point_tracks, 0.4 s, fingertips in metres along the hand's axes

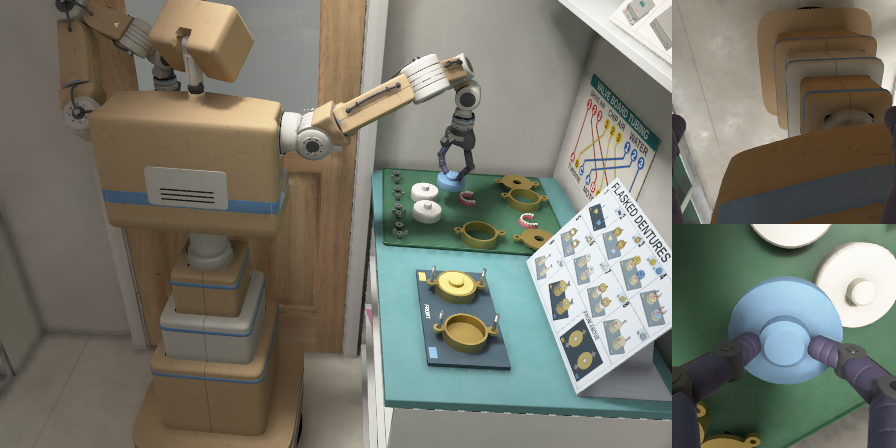R 333 -144 1607, -5 82 58, -69 -45 57, 29, tips 0 -23 146, 0 23 145. L -455 -240 1578, -4 82 57, 100 8 -3, 126, tips 0 75 146, 0 -74 147. Base. Camera 895, 4 -82 -57
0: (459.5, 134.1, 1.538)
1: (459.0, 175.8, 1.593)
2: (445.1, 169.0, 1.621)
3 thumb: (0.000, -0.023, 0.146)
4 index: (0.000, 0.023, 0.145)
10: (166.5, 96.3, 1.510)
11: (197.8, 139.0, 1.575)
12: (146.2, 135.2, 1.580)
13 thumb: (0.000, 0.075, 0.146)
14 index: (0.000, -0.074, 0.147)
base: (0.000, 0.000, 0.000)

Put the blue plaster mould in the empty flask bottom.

0: (482.6, 147.7, 1.457)
1: (478.9, 190.6, 1.513)
2: (469.4, 185.0, 1.536)
3 thumb: (0.000, -0.010, 0.141)
4 index: (0.000, 0.006, 0.140)
10: (166.5, 96.3, 1.509)
11: (197.8, 138.9, 1.575)
12: (146.2, 135.2, 1.580)
